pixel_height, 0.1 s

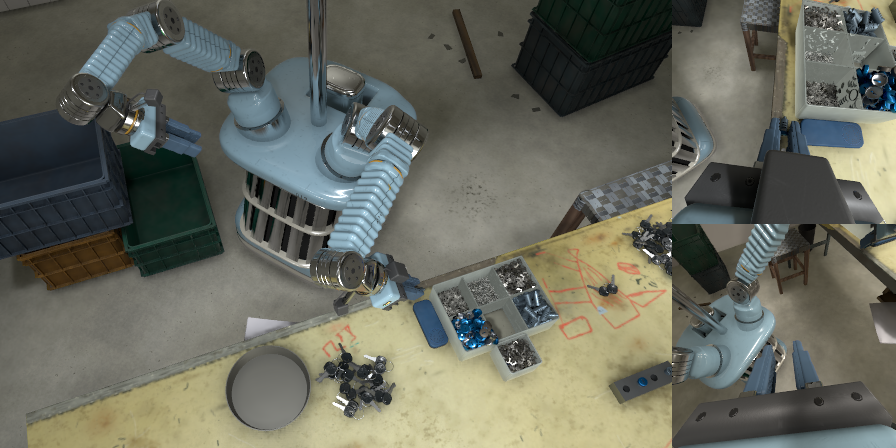R -281 888 743, 73 67 12, 16 0 -99, 26. L 166 1007 475, 68 71 17, 25 0 -97, 15. Camera 1028, 1 85 53, 100 -1 0

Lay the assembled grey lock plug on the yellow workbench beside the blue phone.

R192142141 L412288021500500500495
